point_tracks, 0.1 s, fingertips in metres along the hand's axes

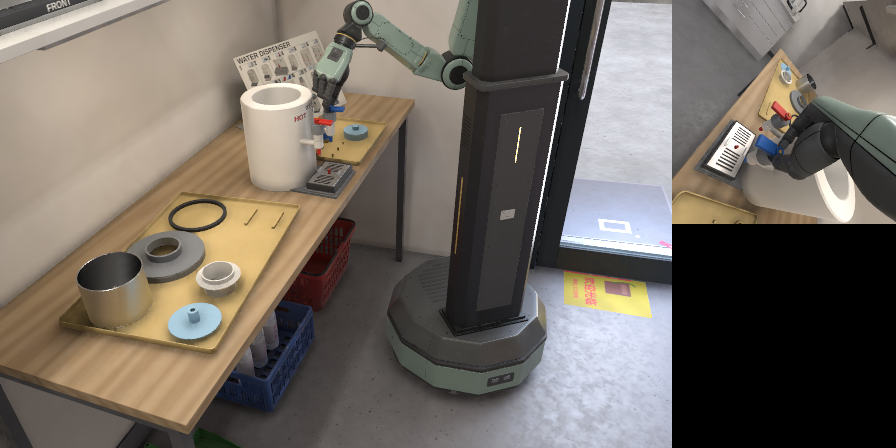R -21 -351 1705, -19 75 63, -46 50 -73, 3, tips 20 41 148, 21 72 150, 8 55 75, -13 52 68. Base. Camera 1683, -4 -83 -55
0: (335.7, 64.5, 1.630)
1: (329.8, 101.1, 1.714)
2: (326.1, 103.9, 1.697)
3 thumb: (0.020, 0.041, 0.148)
4 index: (0.021, 0.072, 0.150)
5 middle: (0.008, 0.055, 0.075)
6 ring: (-0.013, 0.052, 0.068)
base: (0.000, 0.000, 0.000)

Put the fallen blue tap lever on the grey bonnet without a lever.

0: (336.1, 65.6, 1.631)
1: (329.9, 102.4, 1.715)
2: (326.7, 104.8, 1.700)
3 thumb: (0.022, 0.055, 0.144)
4 index: (0.024, 0.058, 0.145)
